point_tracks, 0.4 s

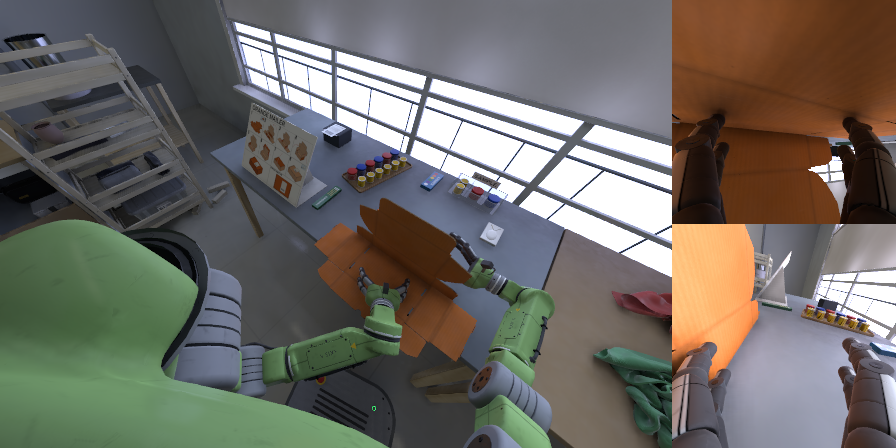R 350 101 745, -70 -45 55, 66 -71 26, 126, tips 18 -81 143, 18 74 147, -18 74 147, -18 -74 147. L 152 184 726, 21 -22 95, -96 -21 16, 126, tips 18 74 147, 18 -74 147, -18 -74 147, -18 74 147. Base. Camera 1492, 0 -62 -78
0: (478.4, 274.1, 0.679)
1: (428.2, 270.2, 0.726)
2: (451.7, 237.5, 0.764)
3: (0.018, -0.081, 0.143)
4: (0.018, 0.074, 0.147)
5: (-0.018, 0.074, 0.147)
6: (-0.018, -0.074, 0.147)
10: (381.4, 300.4, 0.612)
11: (359.8, 274.3, 0.738)
12: (404.8, 285.7, 0.714)
13: (0.018, 0.074, 0.147)
14: (0.018, -0.074, 0.147)
15: (-0.018, -0.074, 0.147)
16: (-0.018, 0.074, 0.147)
base: (0.000, 0.000, 0.000)

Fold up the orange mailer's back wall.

0: (480.8, 271.4, 0.709)
1: (433.2, 266.8, 0.742)
2: (452.7, 239.8, 0.808)
3: (0.019, -0.075, 0.146)
10: (381.7, 301.2, 0.619)
11: (359.2, 274.7, 0.743)
12: (403.3, 287.0, 0.725)
13: (0.019, 0.074, 0.147)
14: (0.018, -0.071, 0.148)
